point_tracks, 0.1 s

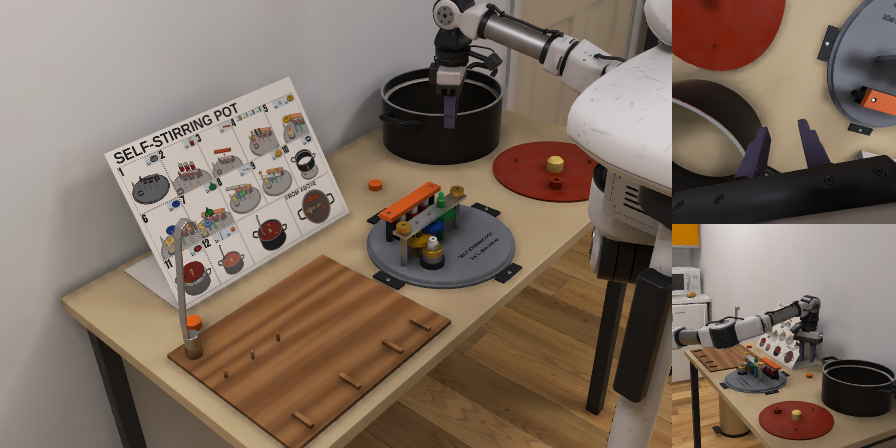R 238 -220 1573, 5 84 53, -26 53 -81, 36. Base. Camera 835, -6 -84 -54
0: (451.5, 61.4, 1.509)
1: (451.5, 111.3, 1.596)
2: (447.9, 122.4, 1.551)
base: (0.000, 0.000, 0.000)

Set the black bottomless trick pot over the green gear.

0: (455.7, 54.8, 1.535)
1: (453.1, 103.8, 1.623)
2: (454.3, 114.9, 1.577)
